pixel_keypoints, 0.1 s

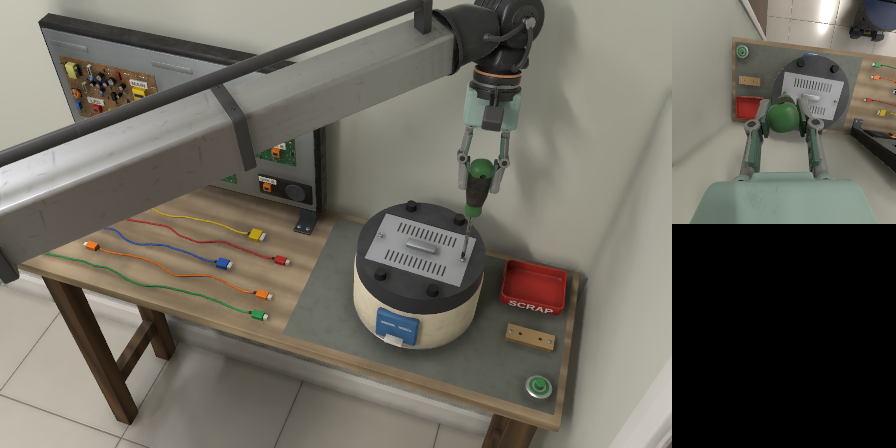R 207 -65 967, -6 89 46, -98 -13 13, 32. Base. Camera 986, 0 -68 -73

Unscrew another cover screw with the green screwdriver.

R649317505647437507633436501 B500500500
